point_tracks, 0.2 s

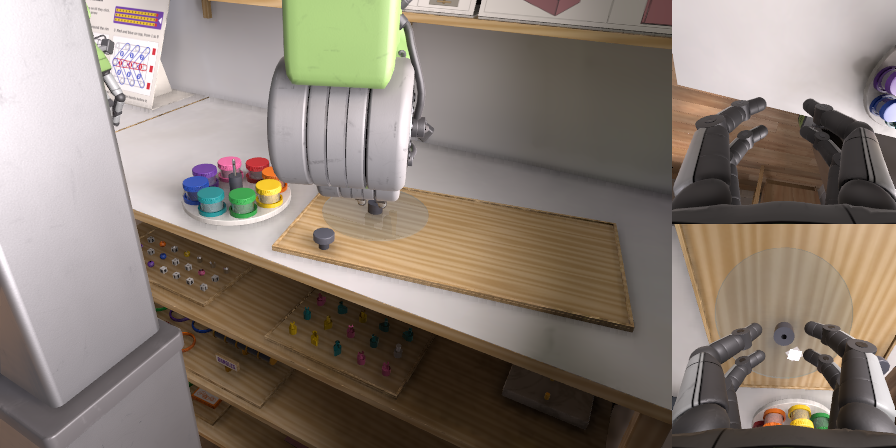R 72 -59 925, -1 86 52, -28 49 -82, 47, tips 18 -32 146, 18 31 146, -18 31 147, -18 -32 146. L -465 -201 988, -1 86 51, 96 16 -25, 40, tips 18 28 147, 18 -28 147, -18 -28 146, -18 28 147. Base. Camera 1277, 1 -86 -52
0: (378.3, 127.2, 0.864)
1: (378.7, 182.5, 0.953)
2: (370.8, 198.8, 0.898)
3: (0.018, -0.032, 0.146)
4: (0.018, 0.031, 0.146)
5: (-0.018, 0.031, 0.147)
6: (-0.018, -0.032, 0.146)
10: (79.3, 55.6, 0.927)
11: (107.7, 121.0, 0.981)
12: (81.6, 117.6, 0.996)
13: (0.018, 0.028, 0.147)
14: (0.018, -0.028, 0.147)
15: (-0.018, -0.028, 0.146)
16: (-0.018, 0.028, 0.147)
base: (0.000, 0.000, 0.000)

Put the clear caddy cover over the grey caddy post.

0: (377.9, 133.2, 0.869)
1: (378.0, 188.4, 0.955)
2: (370.9, 203.2, 0.906)
3: (0.018, -0.028, 0.146)
4: (0.018, 0.027, 0.146)
5: (-0.018, 0.026, 0.147)
6: (-0.018, -0.027, 0.146)
10: (79.3, 55.5, 0.926)
11: (107.8, 120.9, 0.981)
12: (81.6, 117.5, 0.996)
13: (0.018, 0.029, 0.147)
14: (0.018, -0.027, 0.147)
16: (-0.018, 0.029, 0.147)
